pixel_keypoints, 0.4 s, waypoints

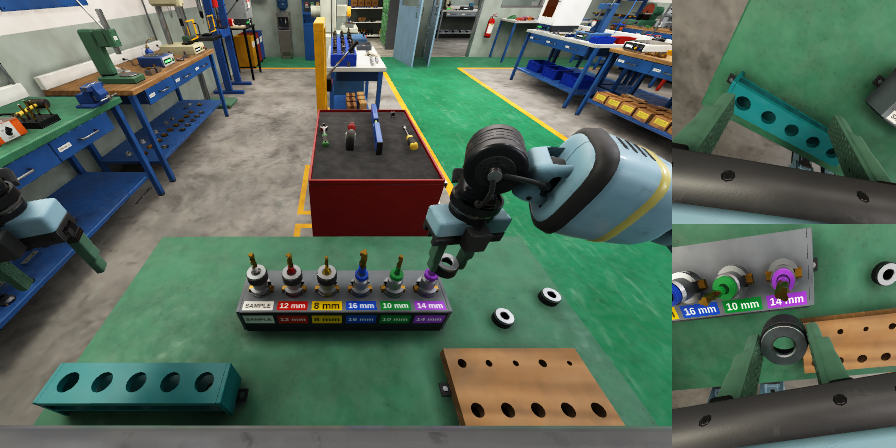R 202 70 479, -1 74 68, 99 -7 9, 42. L -439 78 421, -1 74 67, 94 -23 26, 90. Base. Head 0 42. Camera 600, 0 -74 -67

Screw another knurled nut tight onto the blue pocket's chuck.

R562451506541541486561523524 L163486502267557503184587501 B499500500
